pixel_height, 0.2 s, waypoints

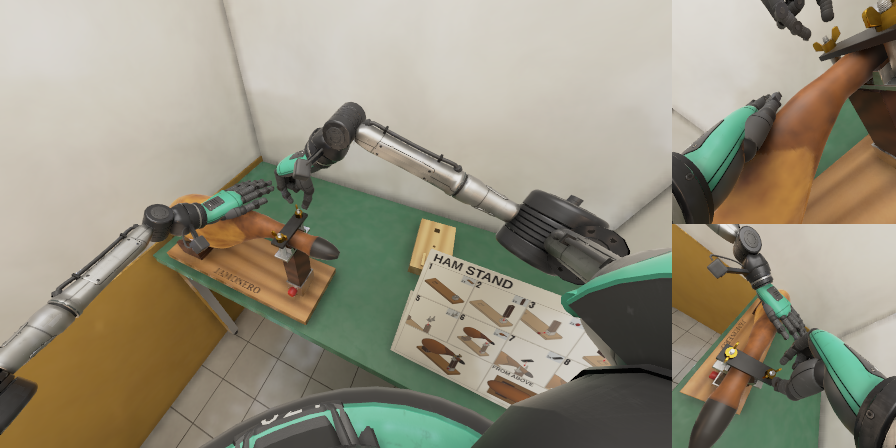R -87 393 424, 0 100 0, -89 0 46, 12, tips 15 28 125, 15 66 125, 6 44 74, -10 40 66, -21 39 60. L -227 507 476, 31 89 35, -57 46 -68, 28, tips 51 -106 74, 27 -144 97, 4 -153 102, -18 -145 98, -40 -123 86. Base. Head -16 48. Camera 725, 0 74 67, 100 0 0

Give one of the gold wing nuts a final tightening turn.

R296200331499500500499t500500500i500499500m500500500r500500500l500500500 L252223201501501501501t501501501i500501500m500500501r501500500 B500500500
